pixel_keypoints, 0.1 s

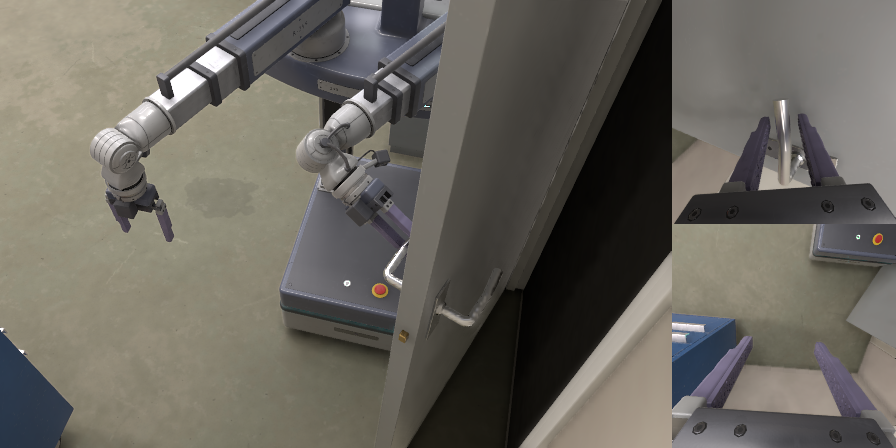R -371 13 1315, 0 57 82, 97 20 -14, 80. L 139 43 1138, 71 70 7, 42 -35 -84, 35. Camera 1974, 0 -57 -82

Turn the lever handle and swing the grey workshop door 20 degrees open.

R297453500 L526458501592517484564545514
